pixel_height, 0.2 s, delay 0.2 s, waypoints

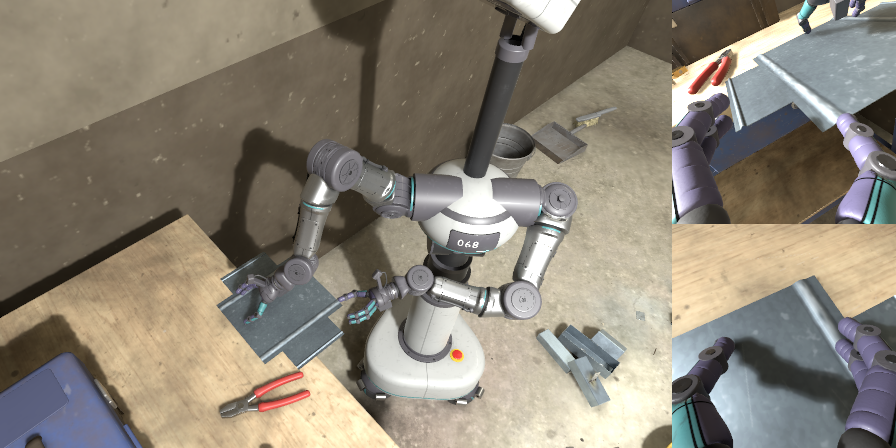R -193 928 552, -75 64 -16, -28 -8 96, 63, tips 0 -37 96, 8 37 97, -8 37 97. L 33 928 547, -93 12 -35, -28 41 87, 65, tips 0 39 96, 8 -37 97, -8 -37 97. Camera 945, 1 76 65, 100 -1 0

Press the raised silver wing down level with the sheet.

R244305017500500500503t500499500i500499500m500500500 L336315016500500500501t500500500i500500500m500500500
